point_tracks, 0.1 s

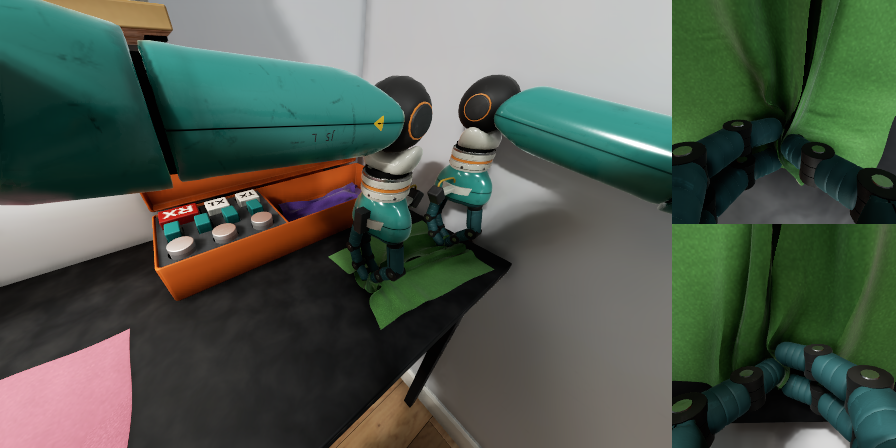R 217 28 445, 2 83 56, -59 -44 67, 0, tips 0 -8 143, 12 3 145, -12 5 144. L 61 80 367, 0 82 57, 57 47 -68, 0, tips 0 7 143, 12 -9 145, -12 -8 146. Base. Head -15 35. Camera 296, 0 -82 -57
0: (462.4, 180.6, 0.377)
1: (449.1, 239.5, 0.438)
2: (439.8, 234.6, 0.451)
3: (0.000, -0.008, 0.143)
4: (0.012, 0.003, 0.145)
5: (-0.012, 0.005, 0.144)
10: (380.7, 209.3, 0.299)
11: (376.5, 275.9, 0.360)
12: (368.2, 268.4, 0.374)
13: (0.000, 0.007, 0.143)
14: (0.012, -0.009, 0.145)
15: (-0.012, -0.008, 0.146)
base: (0.000, 0.000, 0.000)
head: (-0.260, 0.612)

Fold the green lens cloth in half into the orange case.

0: (462.6, 180.0, 0.377)
1: (449.2, 239.1, 0.437)
2: (439.9, 234.2, 0.451)
3: (0.000, 0.002, 0.138)
4: (0.012, -0.008, 0.141)
5: (-0.012, 0.001, 0.142)
10: (380.7, 209.4, 0.299)
11: (376.5, 276.0, 0.361)
12: (368.2, 268.5, 0.374)
13: (0.000, -0.004, 0.138)
14: (0.012, -0.002, 0.142)
15: (-0.012, 0.003, 0.141)
